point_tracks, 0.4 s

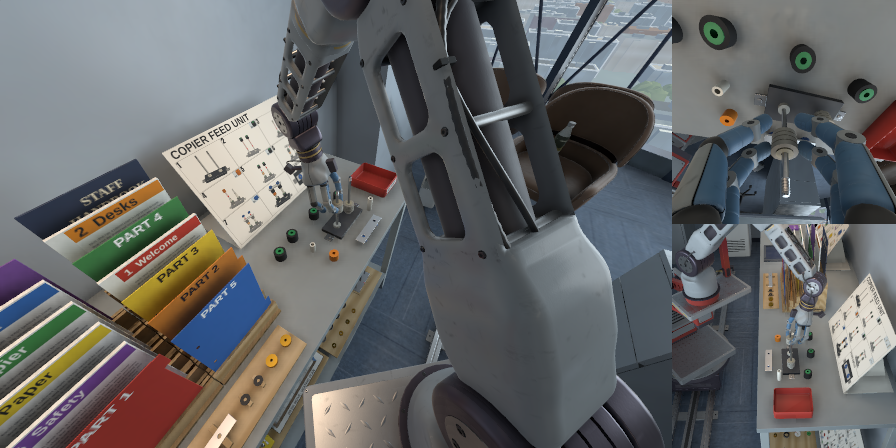R -15 -58 698, 29 70 65, 26 -71 65, 24, tips 18 -20 146, 18 20 147, -18 23 148, -18 -22 147. Head -9 47. Camera 574, 0 -68 -73
0: (315.0, 165.8, 0.620)
1: (327.6, 207.5, 0.684)
2: (331.9, 197.2, 0.712)
3: (0.018, -0.020, 0.146)
4: (0.018, 0.020, 0.147)
5: (-0.018, 0.023, 0.148)
6: (-0.018, -0.022, 0.147)
head: (-0.162, 0.825)

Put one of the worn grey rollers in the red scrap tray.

0: (313.5, 143.8, 0.575)
1: (327.1, 190.7, 0.639)
2: (331.8, 180.4, 0.668)
3: (0.018, -0.020, 0.147)
5: (-0.018, 0.016, 0.146)
6: (-0.018, -0.017, 0.147)
head: (-0.164, 0.824)
